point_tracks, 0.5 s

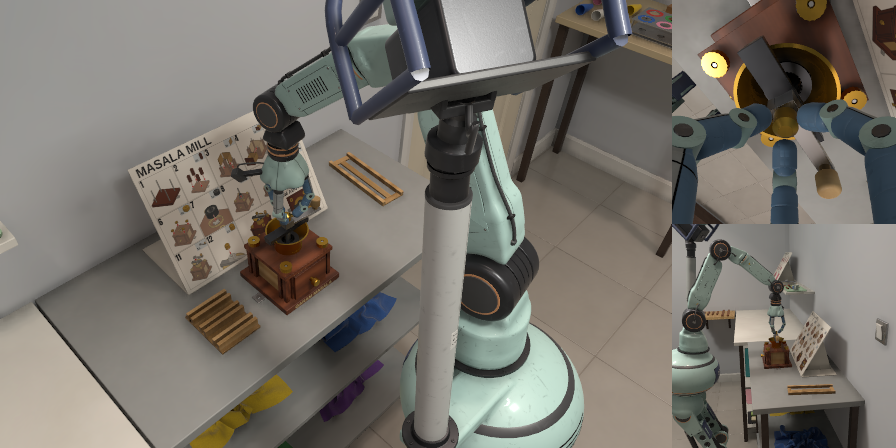R -100 -23 1266, 0 74 67, 26 -64 72, 21, tips 0 -18 146, 17 9 146, -15 10 146. Base. Camera 1049, 2 -73 -68
0: (283.2, 164.6, 1.186)
1: (283.1, 218.1, 1.252)
2: (289.4, 205.5, 1.281)
3: (0.000, -0.018, 0.146)
4: (0.017, 0.009, 0.146)
5: (-0.015, 0.010, 0.146)
base: (0.000, 0.000, 0.000)

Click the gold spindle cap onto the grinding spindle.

0: (282.2, 159.3, 1.174)
1: (282.3, 211.7, 1.244)
2: (287.7, 200.8, 1.268)
3: (0.000, -0.015, 0.146)
4: (0.013, 0.007, 0.146)
5: (-0.013, 0.008, 0.147)
